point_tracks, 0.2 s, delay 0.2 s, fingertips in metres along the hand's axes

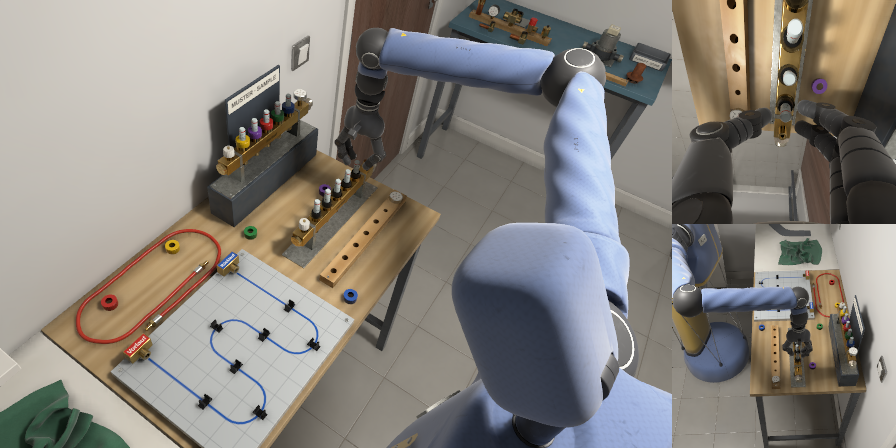R 64 -182 1439, -9 66 75, -84 -45 29, 31, tips 0 -28 176, 15 27 178, -15 26 178. Camera 1118, 9 -66 -75
0: (363.1, 125.0, 1.349)
1: (365.3, 162.7, 1.431)
2: (349.8, 155.2, 1.446)
3 thumb: (0.000, -0.028, 0.176)
4 index: (0.015, 0.027, 0.178)
5 middle: (-0.015, 0.026, 0.178)

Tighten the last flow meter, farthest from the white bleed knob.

0: (362.3, 131.5, 1.366)
1: (365.4, 167.0, 1.452)
2: (348.3, 162.1, 1.459)
3 thumb: (0.000, -0.028, 0.177)
4 index: (0.015, 0.026, 0.178)
